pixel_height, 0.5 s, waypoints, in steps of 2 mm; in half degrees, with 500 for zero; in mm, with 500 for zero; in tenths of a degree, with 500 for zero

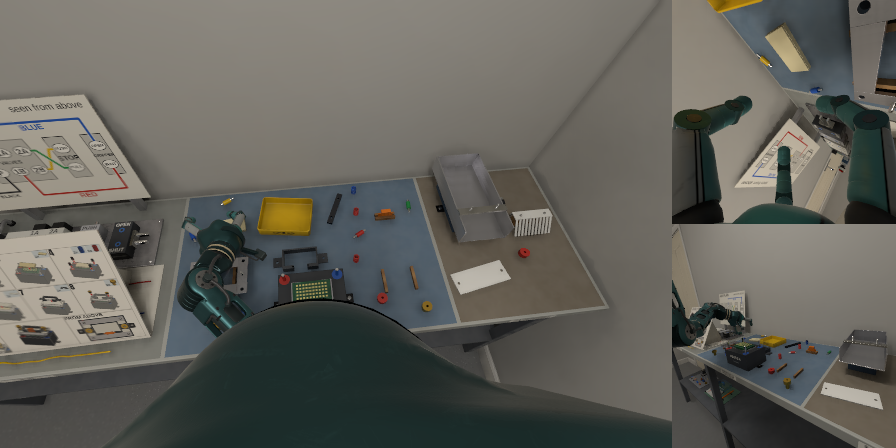R -302 660 385, -48 57 66, -74 13 -66, 84, tips 0 -50 152, 44 25 152, -44 25 153. Base. Camera 1648, 0 86 52, 100 0 0

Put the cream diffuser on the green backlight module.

R213227495500500500501t500500500i500500500m500500500 B593500500
